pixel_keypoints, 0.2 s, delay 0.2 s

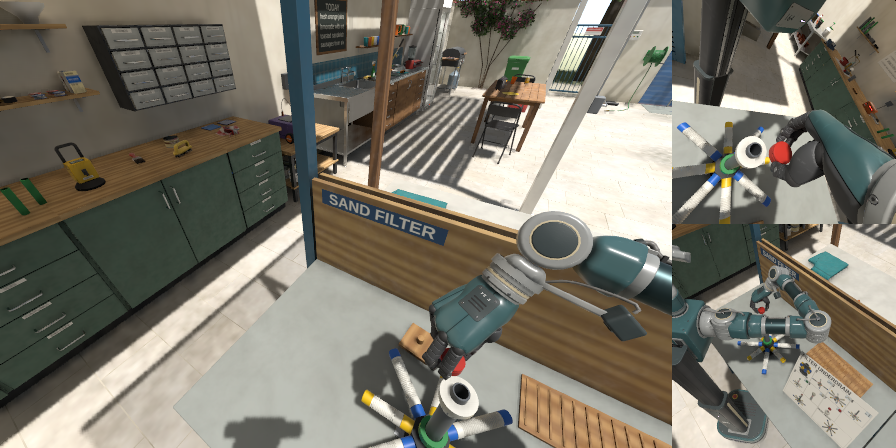R 181 210 409, 0 79 61, -91 25 -33, 28, tips 15 25 124, 24 68 125, 7 69 125, -10 42 56, -22 42 51. Base. Camera 768, 0 -79 -61

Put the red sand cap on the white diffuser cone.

R642638494624699488609714498t502518495i498491498m500491497r500499501l500500500 B500500500
